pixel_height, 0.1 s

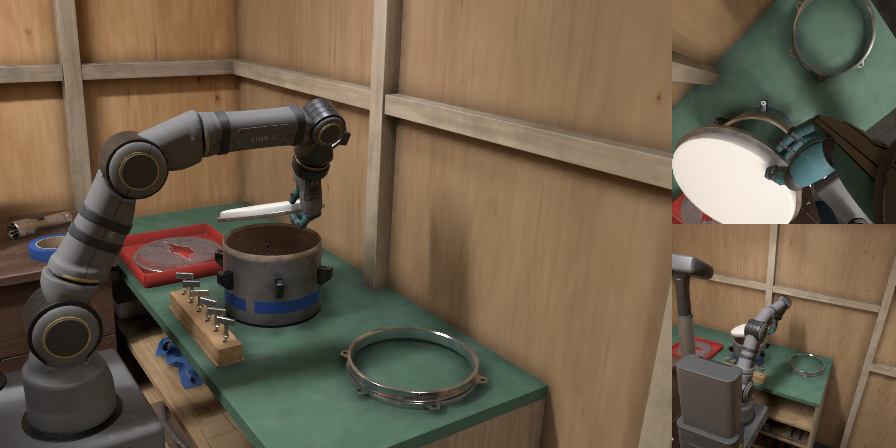R -68 385 1226, -46 48 74, 25 88 -41, 15, tips 13 23 104, 21 50 105, 5 50 104. Base. Camera 618, 1 32 95, 100 -2 0

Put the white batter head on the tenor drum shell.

R293213225500499500486t504529488i497487495m499491496 B500500500
